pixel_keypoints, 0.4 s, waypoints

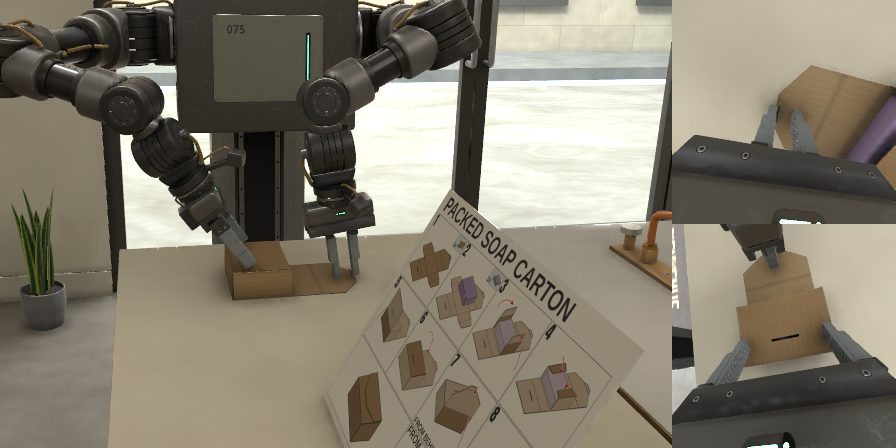R -151 38 1392, 55 74 38, 22 32 -92, 101. L 16 74 1443, 13 93 35, -97 19 -16, 21. Base. Camera 550, 2 -95 -32

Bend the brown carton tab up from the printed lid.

R362455501403520501411559501 L504469502491572499517568501 B500500500
